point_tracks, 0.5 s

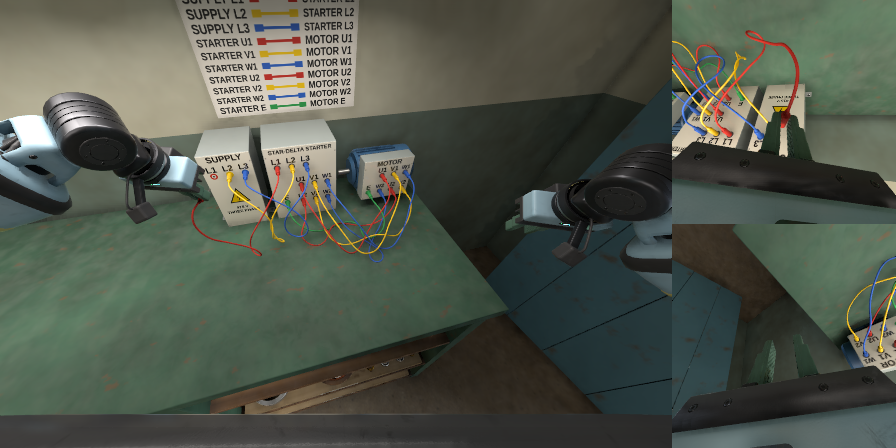R 389 5 471, 11 26 96, -97 -16 15, 26. L -295 -64 486, 6 25 97, -99 -7 8, 10. Base. Head 0 46. Camera 1349, 0 -70 -72
0: (571.6, 206.5, 0.356)
1: (532.2, 227.3, 0.467)
2: (508.1, 223.7, 0.474)
10: (151.8, 166.5, 0.370)
11: (192.4, 193.2, 0.487)
12: (205.6, 194.1, 0.485)
base: (0.000, 0.000, 0.000)
head: (0.000, 0.801)

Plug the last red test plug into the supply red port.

0: (571.6, 206.5, 0.356)
1: (532.1, 227.3, 0.467)
2: (508.1, 223.7, 0.474)
10: (181.1, 156.6, 0.429)
11: (203.3, 184.0, 0.542)
12: (212.2, 182.7, 0.546)
